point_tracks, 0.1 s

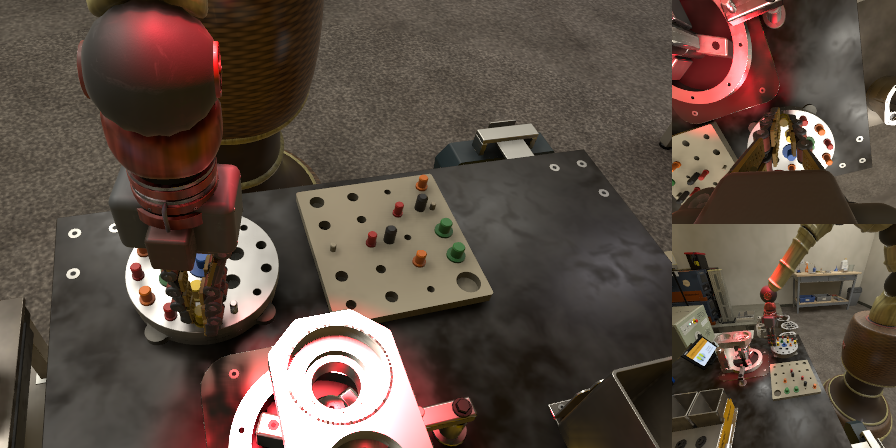R -135 82 559, -8 64 76, -100 -7 -5, 12. Base. Camera 547, 8 -64 -76
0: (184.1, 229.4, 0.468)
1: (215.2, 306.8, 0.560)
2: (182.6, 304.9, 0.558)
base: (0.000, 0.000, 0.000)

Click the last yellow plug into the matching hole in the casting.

0: (184.5, 232.8, 0.471)
1: (209.4, 308.8, 0.563)
2: (189.2, 307.6, 0.562)
